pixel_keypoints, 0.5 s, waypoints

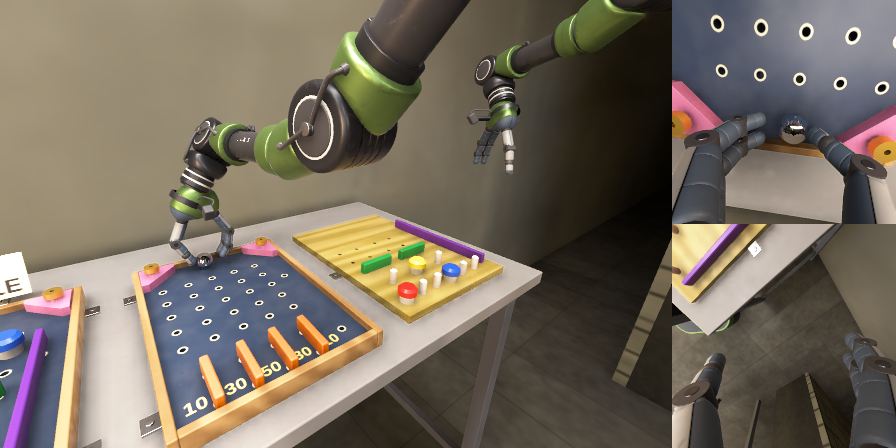R 420 -162 835, 0 93 36, -5 -36 93, 126, tips 0 -75 146, 12 74 147, -12 74 147. L -275 63 673, 6 91 40, -81 28 -51, 44, tips 0 33 146, 12 -28 146, -12 -28 146. Base. Camera 336, 0 -93 -36

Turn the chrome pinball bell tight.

R664337499671416500642402500 L361461523363543528386532516t500492498i500500500m500501500 B500500500
